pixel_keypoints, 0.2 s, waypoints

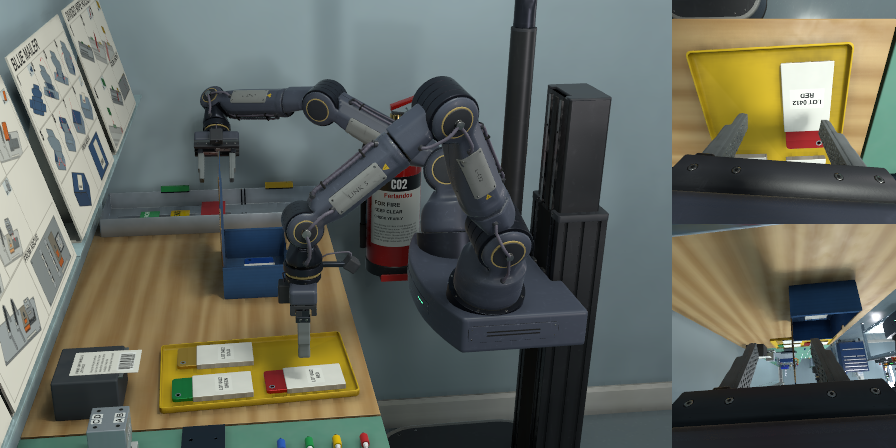R -292 -117 2157, 7 87 -48, 99 -2 10, 62. L -58 207 1602, 0 93 37, 3 37 -93, 84. Base. Camera 1641, 0 -93 -37

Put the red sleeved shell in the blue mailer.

R381368500 L470592485474703485468660486 B500500500
